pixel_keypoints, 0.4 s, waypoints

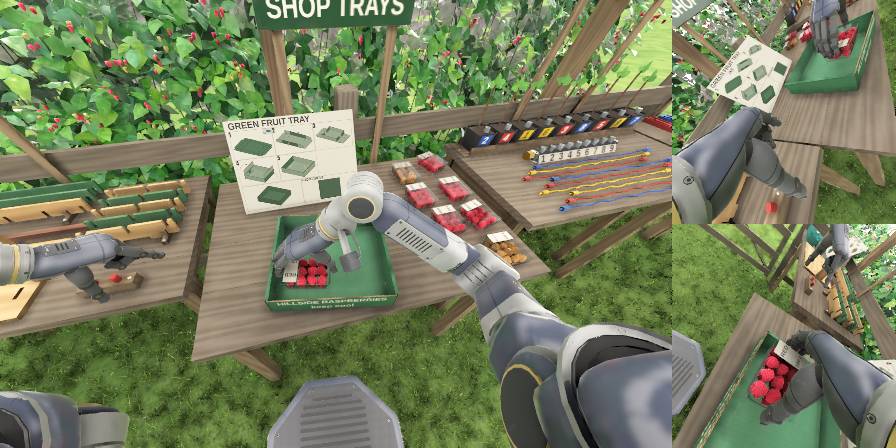R -66 106 515, 1 66 75, -100 4 -2, 96, tips 16 -15 122, 21 111 120, 4 108 125, -13 108 121, -29 104 102. L -419 105 462, 9 57 82, -63 67 -40, 72, tips 15 12 123, 15 -105 124, 6 -44 75, -10 -40 67, -22 -39 60. Base. Head -6 49. Camera 579, 0 -66 -75

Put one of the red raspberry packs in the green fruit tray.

R460521495490566498443571494t499508502i500499501m501492501r500497501l500499500 L237532499272602497319548502t500500500i500500500m500500501r500500500l501500499 B500500500 E500500
